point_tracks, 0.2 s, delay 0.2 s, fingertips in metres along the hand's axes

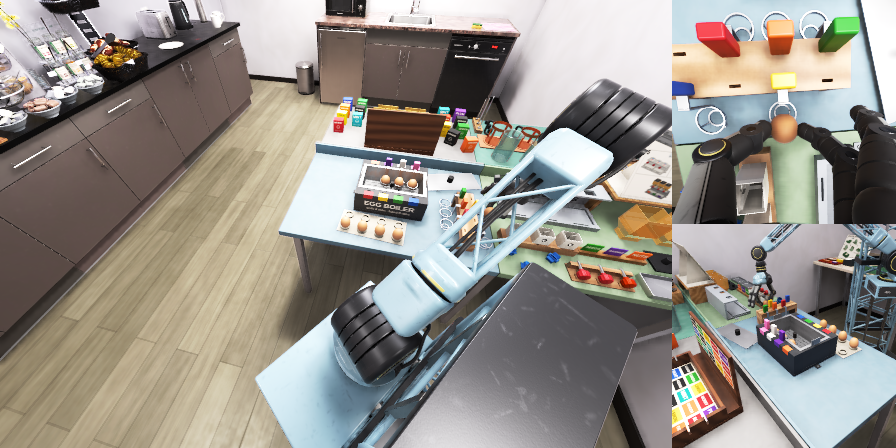R 625 -57 990, -22 52 82, 34 -75 57, 32, tips 0 -28 176, 30 95 176, 0 27 178, -30 95 176. Camera 1583, 0 -64 -77
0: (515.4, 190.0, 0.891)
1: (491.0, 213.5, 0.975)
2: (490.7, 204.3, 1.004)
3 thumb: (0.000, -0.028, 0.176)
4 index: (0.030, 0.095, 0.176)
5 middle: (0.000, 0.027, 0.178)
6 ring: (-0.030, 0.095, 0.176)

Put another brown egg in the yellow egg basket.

0: (506.5, 196.3, 0.920)
1: (482.9, 216.9, 1.009)
2: (482.9, 210.3, 1.030)
3 thumb: (0.000, -0.019, 0.174)
4 index: (0.030, 0.095, 0.177)
5 middle: (0.000, 0.015, 0.175)
